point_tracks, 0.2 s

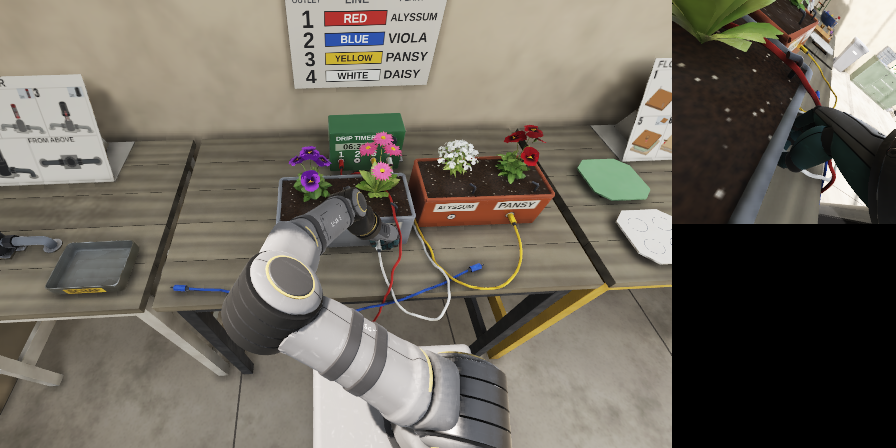R 108 50 799, -10 46 88, 99 9 7, 9, tips 11 29 105, 20 50 105, 5 52 106. Base. Head -3 53. Camera 1558, 0 -60 -80
0: (389.9, 220.7, 0.693)
1: (372.1, 242.2, 0.798)
2: (383.5, 243.2, 0.800)
3: (0.011, 0.029, 0.105)
4: (0.020, 0.050, 0.105)
5: (0.005, 0.052, 0.106)
base: (0.000, 0.000, 0.000)
head: (-0.050, 0.932)

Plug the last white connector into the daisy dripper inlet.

0: (389.9, 219.8, 0.695)
1: (373.8, 241.6, 0.800)
2: (381.6, 242.3, 0.802)
3: (0.015, 0.050, 0.096)
4: (0.018, 0.040, 0.102)
5: (0.005, 0.042, 0.101)
